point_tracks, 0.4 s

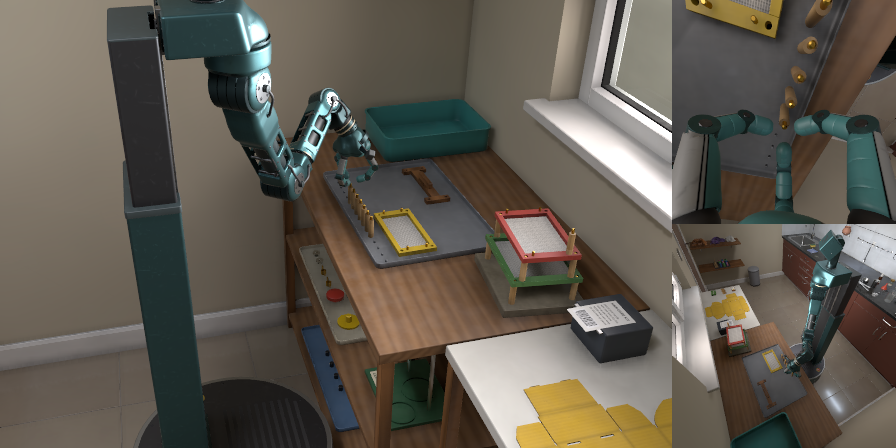R 40 -113 2091, 0 86 51, -100 1 -2, 28, tips 0 -22 136, 19 11 136, -19 11 136. Base. Camera 1056, 0 -85 -52
0: (350.4, 140.9, 2.029)
1: (358.6, 181.2, 2.091)
2: (341.1, 181.4, 2.090)
3: (0.000, -0.022, 0.136)
4: (0.019, 0.011, 0.136)
5: (-0.019, 0.011, 0.136)
base: (0.000, 0.000, 0.000)

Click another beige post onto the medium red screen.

0: (350.1, 146.3, 2.035)
1: (357.3, 186.3, 2.098)
2: (341.8, 186.4, 2.097)
3: (0.000, -0.018, 0.136)
4: (0.016, 0.009, 0.136)
5: (-0.016, 0.009, 0.136)
